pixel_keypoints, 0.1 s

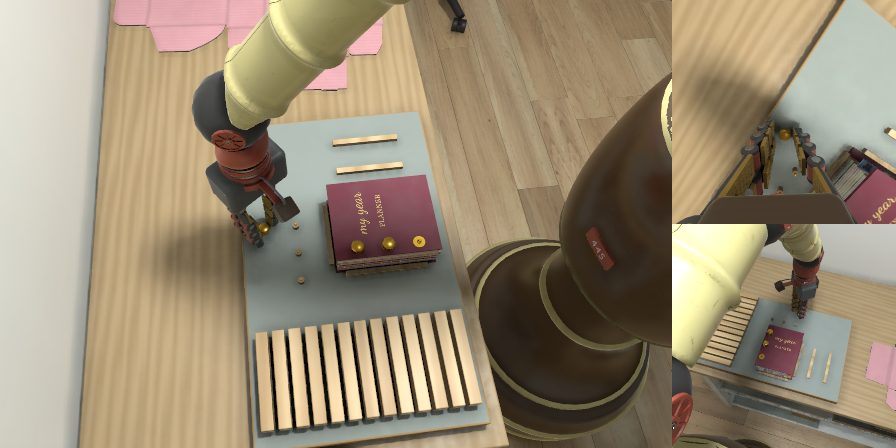R -114 -1 821, -1 43 90, 73 -61 30, 26. Base. Camera 1555, 1 -42 -91

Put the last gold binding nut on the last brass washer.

R416441506414513505437485505 B500500500
